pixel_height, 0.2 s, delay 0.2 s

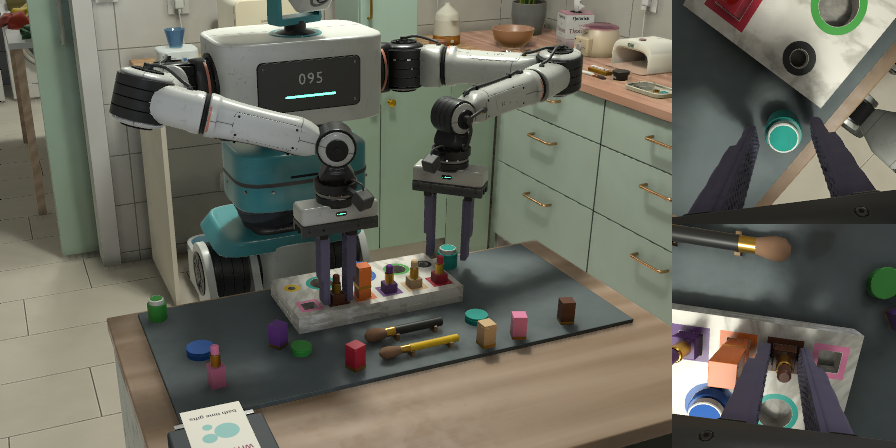R -6 647 1280, 0 100 0, -93 0 -37, 29. L 202 657 1476, 0 100 0, -92 0 39, 54. Base. Camera 698, 0 38 93, 100 1 0

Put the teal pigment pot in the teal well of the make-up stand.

R335291054 L446247044500500500477 B500500500
